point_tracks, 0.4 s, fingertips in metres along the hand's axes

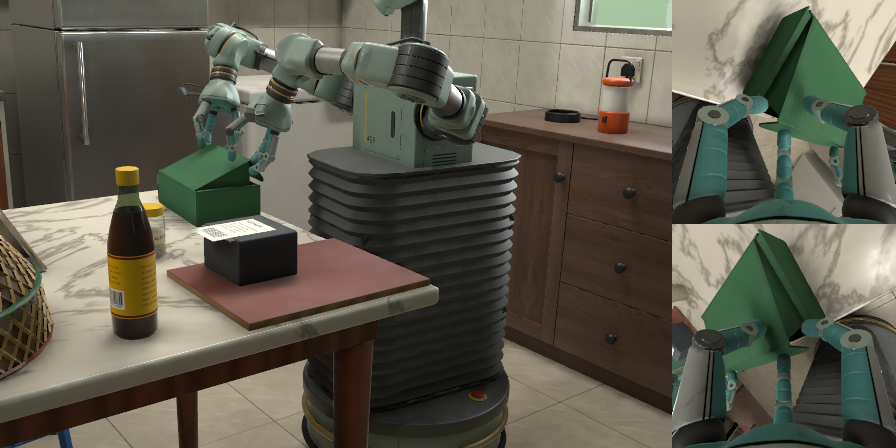R -277 -175 1801, -13 98 -17, 56 22 80, 46, tips 0 -30 147, 27 16 146, -28 16 147. L -181 -129 1645, -45 82 34, -89 -37 -27, 44, tips 0 31 146, 25 -14 146, -27 -15 146. Base. Camera 453, 2 -96 -27
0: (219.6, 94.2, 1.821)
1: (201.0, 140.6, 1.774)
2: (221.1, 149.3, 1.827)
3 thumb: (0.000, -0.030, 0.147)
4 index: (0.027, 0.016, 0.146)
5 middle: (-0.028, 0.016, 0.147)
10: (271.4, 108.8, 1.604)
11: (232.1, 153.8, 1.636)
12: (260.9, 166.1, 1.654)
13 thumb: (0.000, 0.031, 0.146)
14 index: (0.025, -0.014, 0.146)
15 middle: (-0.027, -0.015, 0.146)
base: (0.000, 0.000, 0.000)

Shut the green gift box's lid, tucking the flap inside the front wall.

0: (207.6, 87.2, 1.814)
1: (196.7, 140.2, 1.800)
2: (219.9, 140.8, 1.845)
4 index: (0.026, 0.015, 0.147)
5 middle: (-0.026, 0.015, 0.147)
10: (263.0, 102.8, 1.579)
11: (239.3, 158.4, 1.616)
12: (268.1, 160.8, 1.636)
13 thumb: (0.000, 0.030, 0.147)
14 index: (0.025, -0.015, 0.147)
15 middle: (-0.026, -0.015, 0.147)
